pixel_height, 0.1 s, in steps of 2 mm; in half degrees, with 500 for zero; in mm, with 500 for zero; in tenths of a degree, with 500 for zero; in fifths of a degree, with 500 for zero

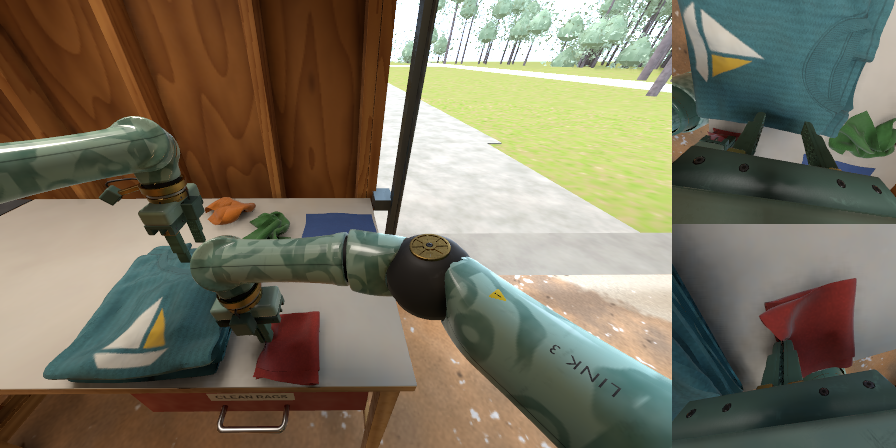R -143 463 261, 13 99 0, 99 -13 0, 3. L -301 328 378, 0 100 0, -1 0 100, 52. Base. Head 0 36. Camera 1318, 0 58 81, 100 0 0

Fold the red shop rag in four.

R263334428500500501511 L192246495 B500500500
